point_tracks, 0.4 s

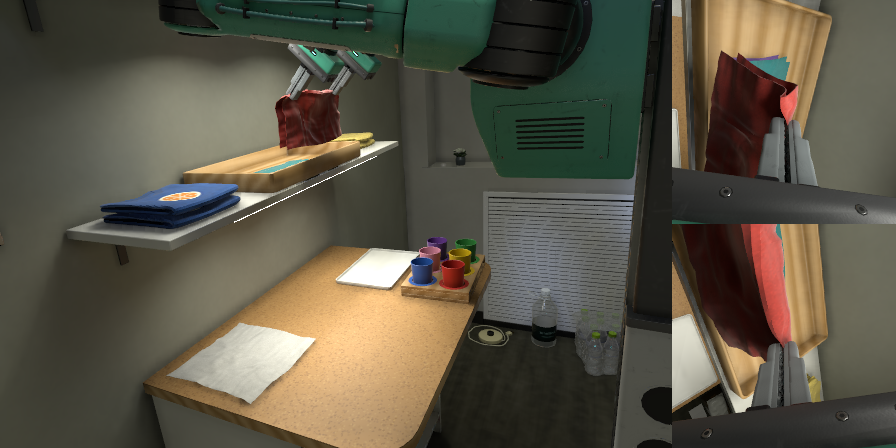R 0 -346 1149, -54 63 55, -70 -71 13, 2. L -94 -291 996, -55 63 55, -69 -71 13, 2. Base. Camera 601, -10 -95 -30
0: (362.0, 47.9, 1.083)
1: (338.0, 90.6, 1.147)
2: (332.1, 84.9, 1.150)
10: (321.4, 45.7, 0.930)
11: (289.4, 88.4, 0.997)
12: (296.1, 95.0, 0.995)
base: (0.000, 0.000, 0.000)

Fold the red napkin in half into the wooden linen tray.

0: (339.9, 52.2, 1.116)
1: (317.4, 93.1, 1.181)
2: (312.1, 88.0, 1.183)
10: (297.3, 51.2, 0.963)
11: (268.1, 92.3, 1.030)
12: (273.9, 98.2, 1.028)
